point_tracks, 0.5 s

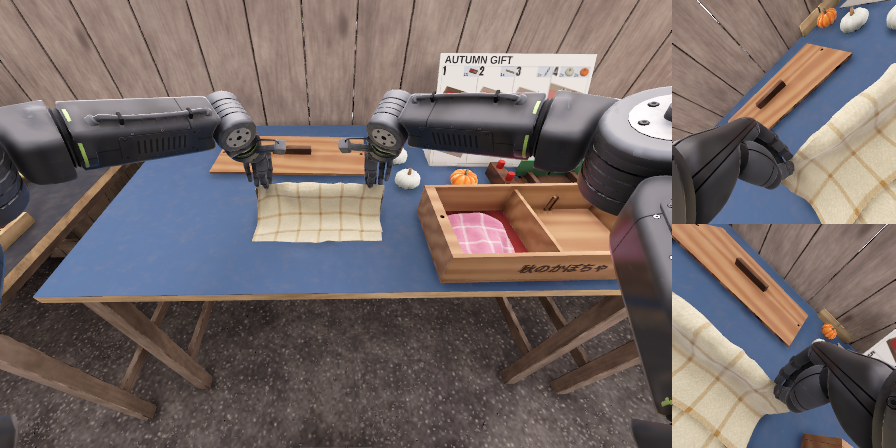R 79 -91 627, 0 77 63, 0 -63 77, 0, tips 14 38 102, 18 50 105, 4 50 104, -11 45 102, -24 47 92. L -159 -90 627, 0 77 64, -1 64 -77, 0, tips 14 -38 102, 17 -49 105, 3 -48 103, -10 -45 102, -24 -47 92. Base. Head 0 46. Camera 482, 0 -69 -72
0: (374.6, 131.2, 0.551)
1: (370.1, 185.3, 0.619)
2: (369.3, 180.7, 0.635)
3: (0.014, 0.038, 0.102)
4: (0.018, 0.050, 0.105)
5: (0.004, 0.050, 0.104)
6: (-0.011, 0.045, 0.102)
7: (-0.024, 0.047, 0.092)
10: (255.5, 132.1, 0.551)
11: (264.2, 186.1, 0.620)
12: (266.0, 181.5, 0.635)
13: (0.014, -0.038, 0.102)
14: (0.017, -0.049, 0.105)
15: (0.003, -0.048, 0.103)
16: (-0.010, -0.045, 0.102)
17: (-0.024, -0.047, 0.092)
base: (0.000, 0.000, 0.000)
head: (0.000, 0.800)

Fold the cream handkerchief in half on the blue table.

0: (369.2, 138.1, 0.608)
1: (366.0, 188.3, 0.670)
2: (365.2, 184.4, 0.687)
3: (0.015, 0.047, 0.098)
4: (0.017, 0.041, 0.102)
5: (0.004, 0.048, 0.103)
6: (-0.011, 0.046, 0.102)
10: (261.7, 138.7, 0.608)
11: (268.1, 188.9, 0.670)
12: (269.7, 185.0, 0.686)
13: (0.014, -0.047, 0.098)
14: (0.017, -0.040, 0.102)
15: (0.003, -0.048, 0.104)
